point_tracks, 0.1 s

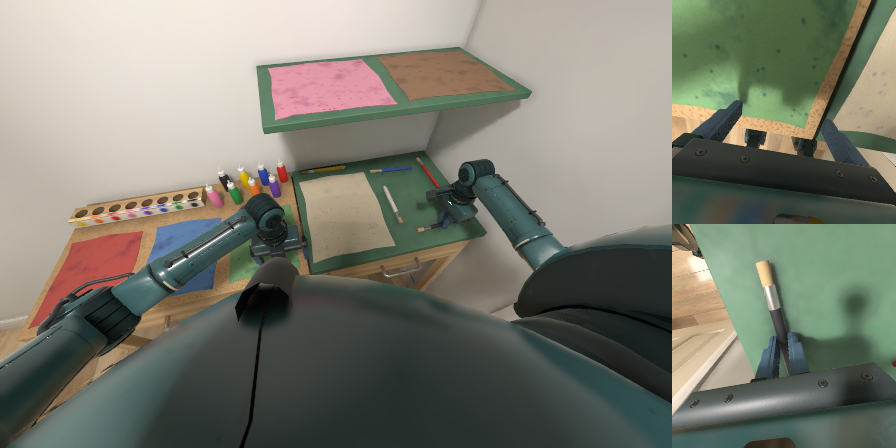R 345 -3 718, 1 58 81, -28 -78 56, 13. L -144 98 625, 0 59 81, 97 -18 13, 110. Base. Head -13 54. Camera 1394, 0 -59 -81
0: (459.0, 196.6, 0.621)
1: (445.3, 226.0, 0.709)
2: (439.7, 218.0, 0.728)
10: (273.7, 234.6, 0.528)
11: (306.4, 253.3, 0.633)
12: (259.5, 262.8, 0.616)
base: (0.000, 0.000, 0.000)
head: (-0.226, 0.945)

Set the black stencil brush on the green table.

0: (459.3, 195.6, 0.617)
1: (445.3, 225.0, 0.706)
2: (440.0, 217.5, 0.724)
